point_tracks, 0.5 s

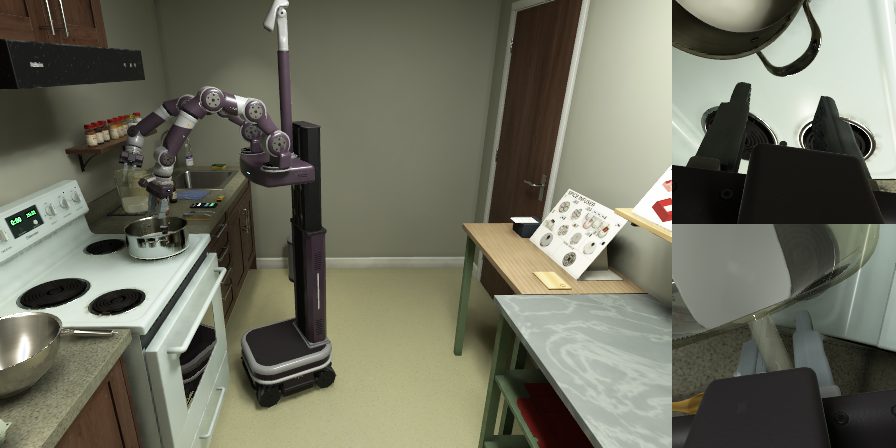R -947 -200 1895, -11 98 -17, -87 -18 -45, 18. L -693 -45 1612, -27 91 31, 81 39 -44, 50. Base. Camera 808, 0 -94 -35
0: (131.4, 153.7, 1.915)
1: (130.9, 179.8, 1.903)
2: (121.7, 177.9, 1.886)
10: (159.8, 182.2, 1.575)
11: (161.2, 214.9, 1.596)
12: (150.0, 208.1, 1.627)
base: (0.000, 0.000, 0.000)

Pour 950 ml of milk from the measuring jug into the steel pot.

0: (137.0, 165.1, 2.033)
1: (130.5, 188.3, 2.004)
2: (126.2, 187.2, 2.002)
10: (159.8, 182.1, 1.575)
11: (161.2, 214.8, 1.597)
12: (150.0, 208.0, 1.628)
